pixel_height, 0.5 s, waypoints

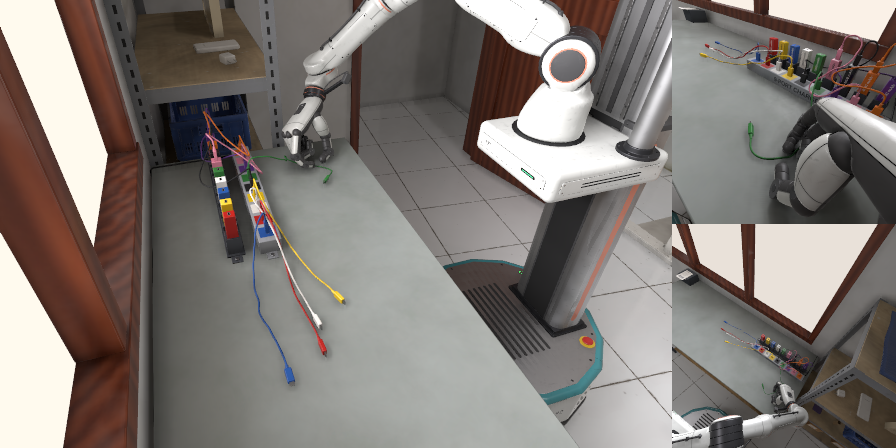R -52 651 1130, 31 89 -34, -74 0 -67, 8, tips 24 46 155, 25 88 157, 9 62 100, -14 58 87, -31 56 80. Base. Camera 651, 0 61 80, 100 0 0

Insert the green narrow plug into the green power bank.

R317163005500500500499t500500500i500501500m500500505r500500505l500500505 B500500500
